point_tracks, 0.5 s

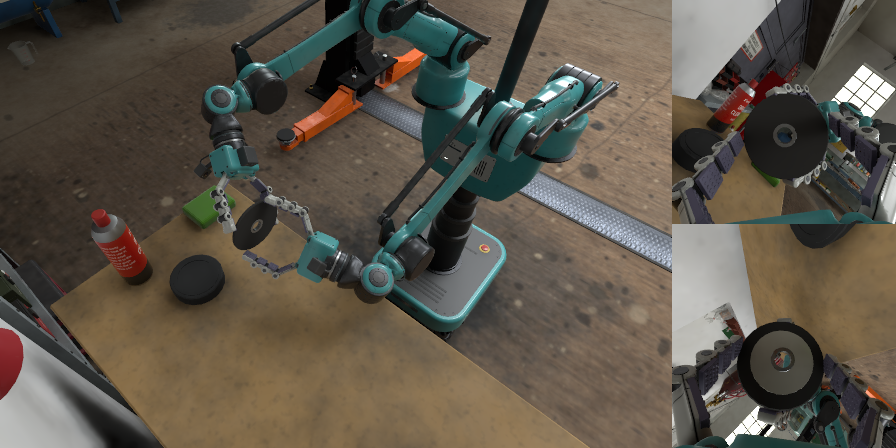R -164 6 826, 28 96 -6, 52 -10 85, 110. L -158 5 813, -90 -43 2, 40 -85 -33, 116. Camera 829, 1 -62 -78
0: (235.9, 168.6, 0.834)
1: (227.8, 229.9, 0.771)
2: (273.2, 223.1, 0.882)
10: (309.6, 252.3, 0.811)
11: (266.1, 195.1, 0.790)
12: (242.6, 254.6, 0.836)

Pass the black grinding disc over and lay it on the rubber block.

0: (232.9, 169.5, 0.831)
1: (228.0, 231.4, 0.775)
2: (266.6, 224.5, 0.882)
10: (333.0, 258.5, 0.827)
11: (291.1, 202.5, 0.807)
12: (266.6, 260.5, 0.852)
